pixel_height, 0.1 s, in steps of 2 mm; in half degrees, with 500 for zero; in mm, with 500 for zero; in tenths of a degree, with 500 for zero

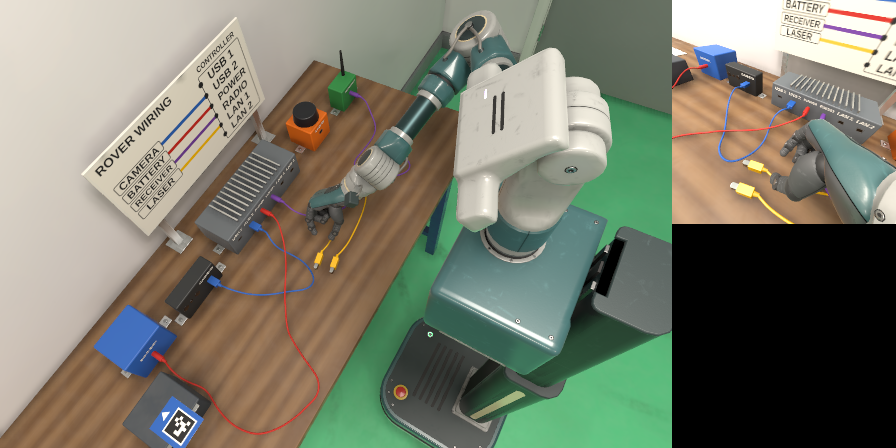R -128 921 474, -17 89 -43, -94 0 35, 16, tips 15 25 124, 15 68 126, 7 43 74, -10 40 66, -21 39 60. Base. Camera 1804, -9 88 47, 99 11 0

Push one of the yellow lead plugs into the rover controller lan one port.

R321234441500498500501t500500500i500500500m500500500r500500500l500500499 B500500500
